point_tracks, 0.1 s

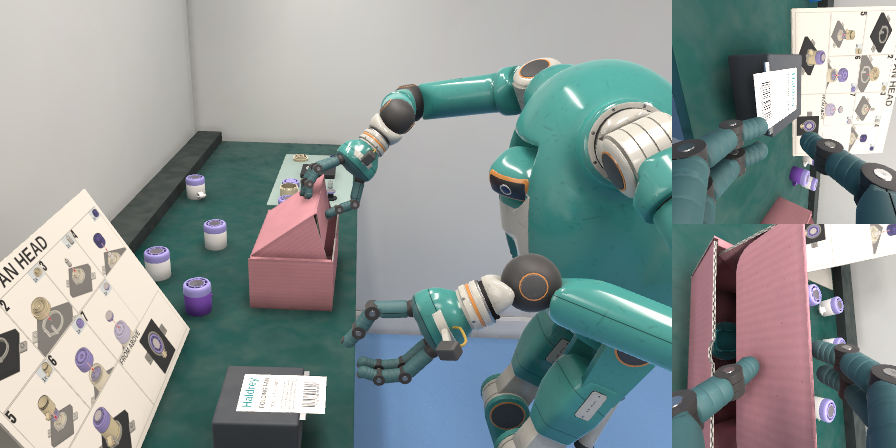R -31 -43 1217, -66 74 -11, -70 -66 -26, 44, tips 0 -29 145, 12 29 147, -12 35 147. L 33 169 806, -89 41 21, -46 -85 -27, 26, tips 0 22 145, 12 -21 146, -12 -21 147. Base. Camera 607, 2 -92 -39
0: (359.2, 157.0, 1.229)
1: (330.8, 212.0, 1.225)
2: (307.8, 190.2, 1.208)
3: (0.000, -0.029, 0.145)
4: (0.012, 0.029, 0.147)
5: (-0.012, 0.035, 0.147)
10: (444.3, 316.8, 0.780)
11: (352.1, 337.4, 0.800)
12: (367.8, 365.1, 0.812)
13: (0.000, 0.022, 0.145)
14: (0.012, -0.021, 0.146)
15: (-0.012, -0.021, 0.147)
base: (0.000, 0.000, 0.000)

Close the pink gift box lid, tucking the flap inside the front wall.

0: (361.6, 163.4, 1.235)
1: (328.4, 214.1, 1.227)
2: (312.1, 197.2, 1.214)
3: (0.000, -0.026, 0.145)
4: (0.012, 0.021, 0.146)
5: (-0.012, 0.033, 0.147)
10: (446.1, 322.2, 0.774)
11: (353.1, 345.2, 0.788)
12: (369.1, 371.9, 0.804)
